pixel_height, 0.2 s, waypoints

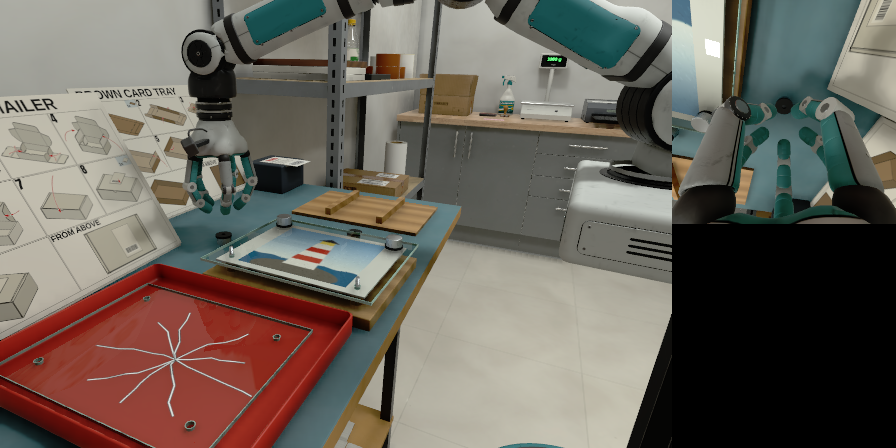R -203 234 745, 0 100 0, -45 0 89, 40, tips 0 -28 147, 26 -9 146, 16 23 147, -17 23 146, -27 -8 147. Base. Camera 315, 1 34 94, 100 -3 0

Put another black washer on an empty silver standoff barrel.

R221211063500501500501t500500500i500500500m501500500r500500500l499499500 B500501500
